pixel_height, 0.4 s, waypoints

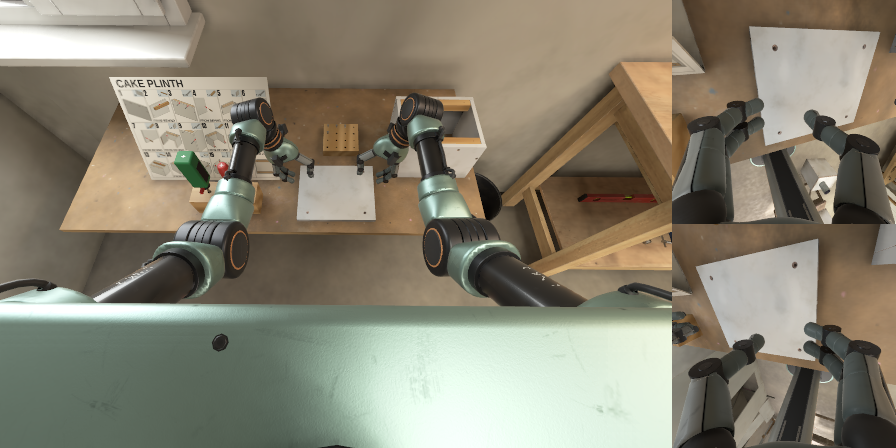R 100 668 471, -37 93 -3, 93 36 -7, 43, tips 0 -31 145, 12 30 147, -12 30 147. L -104 680 475, 34 94 0, 94 -34 -9, 44, tips 0 31 146, 12 -30 147, -12 -30 147. Base. Camera 773, 0 91 42, 100 0 0

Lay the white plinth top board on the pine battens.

R372184055506494492501t500500500i500500500m500500500 L299183055496492505499t500500500i500500500m500500500 B500500500
